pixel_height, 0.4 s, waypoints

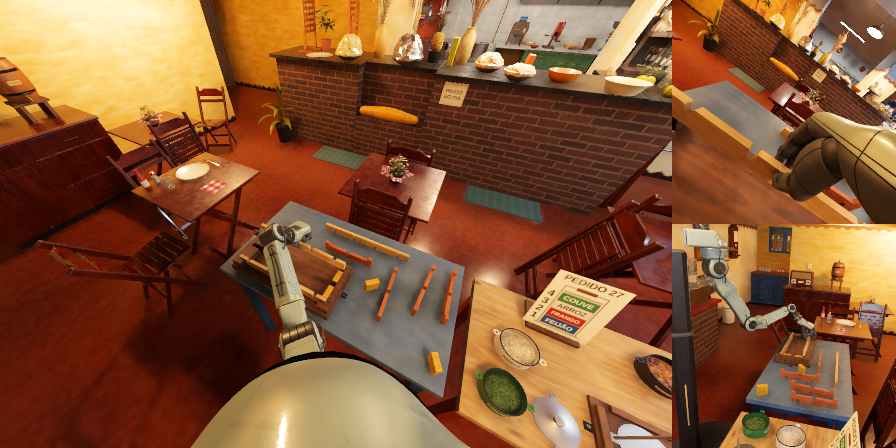R -158 770 629, 4 99 13, 48 -13 87, 8, tips 19 42 149, 30 69 150, 8 70 149, -14 52 68. Base. Head -7 46. Camera 887, 0 72 69, 100 0 0

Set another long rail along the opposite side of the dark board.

R299242114500500500492t503525490i498487495m499489495r500499501
